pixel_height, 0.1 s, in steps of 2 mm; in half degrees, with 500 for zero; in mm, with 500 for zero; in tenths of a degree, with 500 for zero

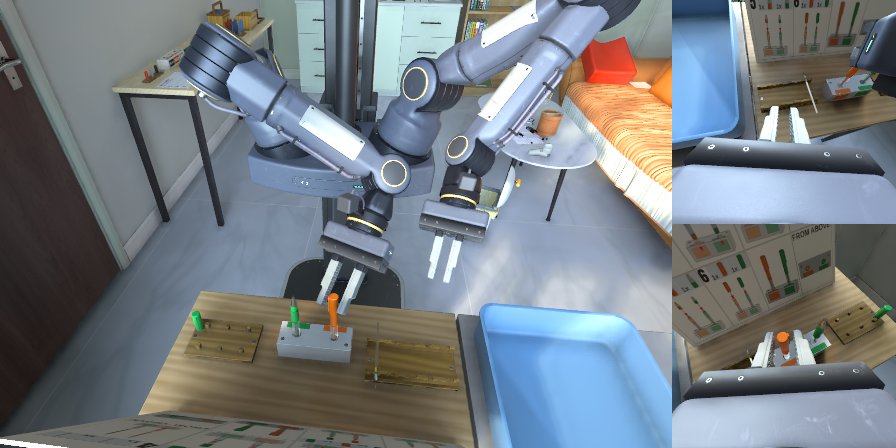R -4 490 415, -39 64 -66, -86 0 51, 27. L 181 494 481, -29 64 -71, -93 0 37, 15. Base. Camera 1401, 0 62 78, 100 0 0

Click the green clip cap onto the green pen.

R333299457500500500500 L439273453500500500500 B500500500
